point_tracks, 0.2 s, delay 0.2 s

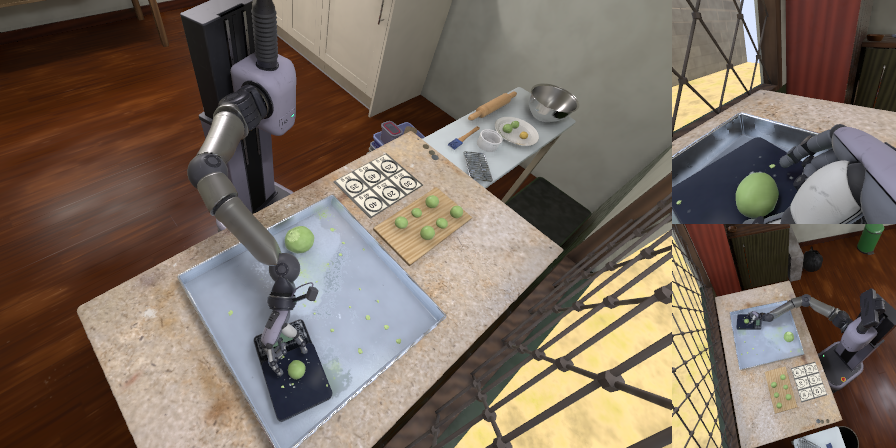R -99 300 760, 45 86 25, -72 52 -46, 37, tips 12 5 105, 12 73 106, 6 36 62, -8 34 55. Base. Camera 863, 10 -58 -81
0: (262.9, 316.1, 0.729)
1: (300.2, 350.0, 0.773)
2: (280.1, 368.1, 0.746)
3: (0.012, 0.005, 0.105)
4: (0.012, 0.073, 0.106)
5: (0.006, 0.036, 0.062)
6: (-0.008, 0.034, 0.055)
base: (0.000, 0.000, 0.000)

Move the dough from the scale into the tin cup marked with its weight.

0: (266.7, 324.4, 0.734)
1: (303.3, 357.9, 0.777)
2: (284.1, 375.6, 0.752)
3: (0.012, 0.007, 0.105)
4: (0.012, 0.071, 0.106)
5: (0.005, 0.037, 0.061)
